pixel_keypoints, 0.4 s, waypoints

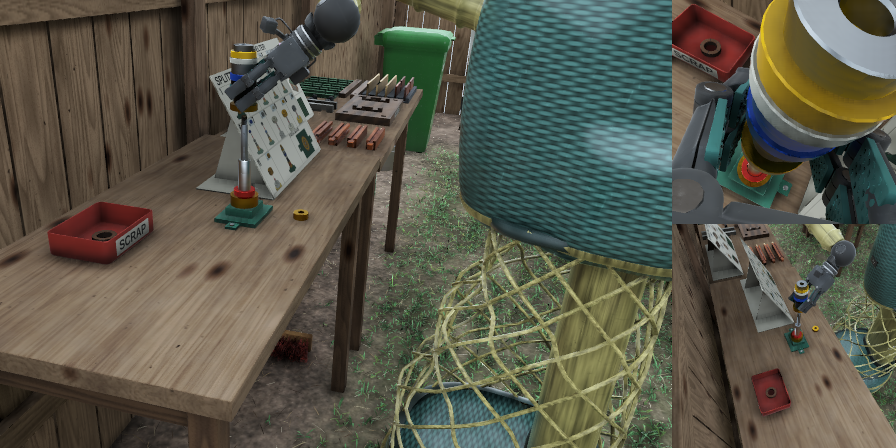R -183 -255 1164, -80 55 23, -1 -40 92, 52. Base. Camera 1304, 6 -91 -40

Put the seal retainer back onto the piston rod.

R453334538404393542408380533 B500500500
